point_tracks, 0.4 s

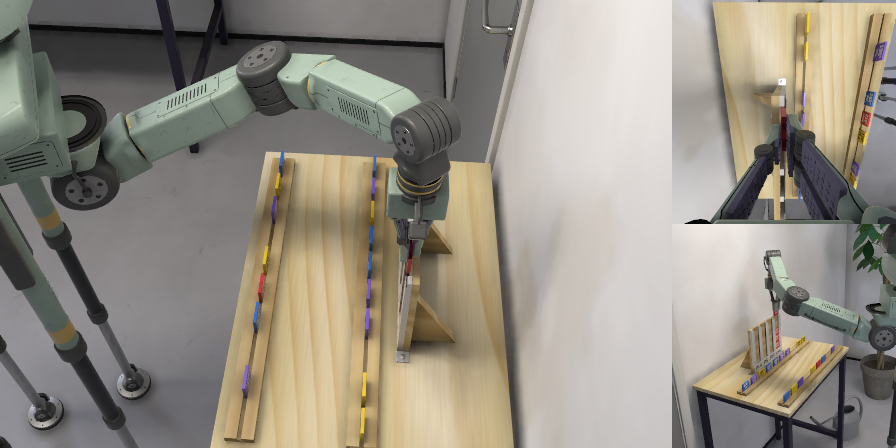R 116 33 1111, 0 63 78, -100 -6 5, 5. Base. Camera 1156, 0 -63 -78
0: (416.4, 193.1, 1.017)
1: (417.9, 244.7, 1.110)
2: (401.6, 243.7, 1.111)
base: (0.000, 0.000, 0.000)

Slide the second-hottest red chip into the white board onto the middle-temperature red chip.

0: (416.9, 203.1, 1.036)
1: (416.5, 252.9, 1.129)
2: (403.8, 252.1, 1.130)
